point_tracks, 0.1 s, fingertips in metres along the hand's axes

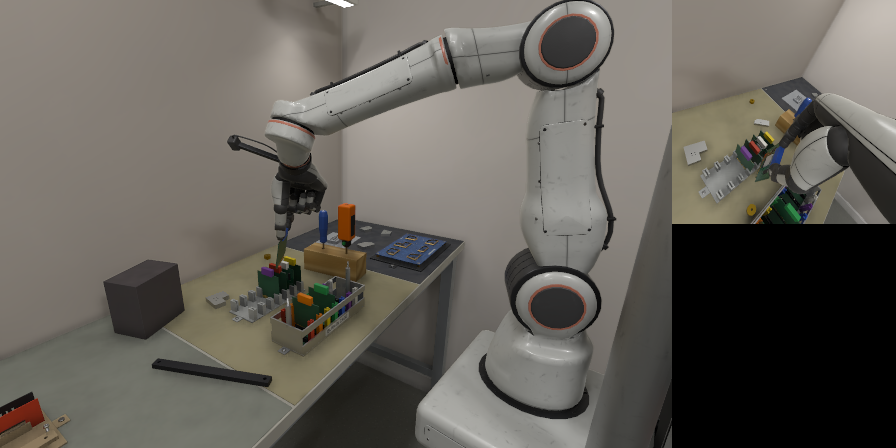R -123 8 858, -18 91 38, 16 -36 92, 18, tips 21 39 177, 22 92 178, 9 64 89, -15 61 79, -31 59 72. Base. Camera 494, -1 -95 -30
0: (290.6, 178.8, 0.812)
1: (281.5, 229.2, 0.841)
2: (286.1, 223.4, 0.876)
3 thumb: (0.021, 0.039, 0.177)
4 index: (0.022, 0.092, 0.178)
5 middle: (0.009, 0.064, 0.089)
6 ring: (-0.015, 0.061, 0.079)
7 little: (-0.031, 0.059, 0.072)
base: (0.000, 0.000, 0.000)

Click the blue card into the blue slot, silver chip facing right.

0: (300.2, 180.4, 0.805)
1: (289.3, 229.0, 0.843)
2: (294.8, 226.3, 0.862)
3 thumb: (0.023, 0.054, 0.173)
4 index: (0.023, 0.078, 0.173)
7 little: (-0.030, 0.059, 0.072)
